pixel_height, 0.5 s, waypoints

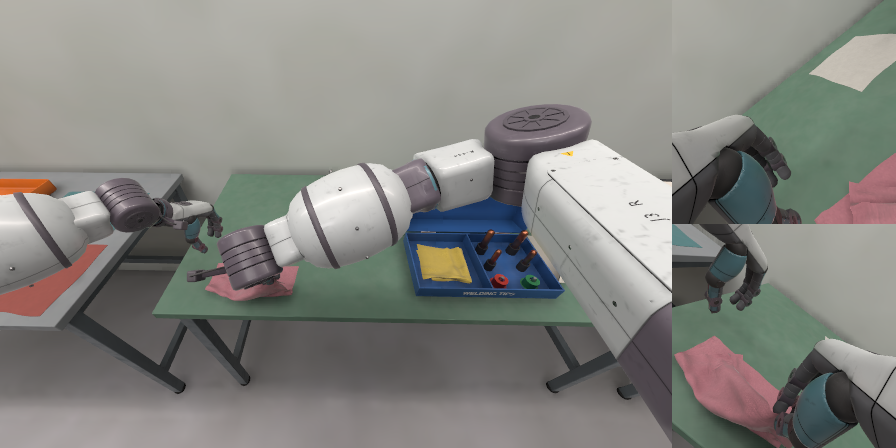R -166 536 365, 0 100 0, -10 0 99, 0, tips 22 52 151, 30 68 154, 6 65 153. L -369 544 499, 0 100 1, -20 1 -98, 40, tips 21 -28 153, 30 -88 155, 6 -88 154. Base. Head 0 44. Camera 646, 0 69 72, 100 0 0

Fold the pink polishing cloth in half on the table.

R267284109500500500500t502517493i499486495m501497499 L207237107500501500500t500500500i500500500m500500500 B500500500
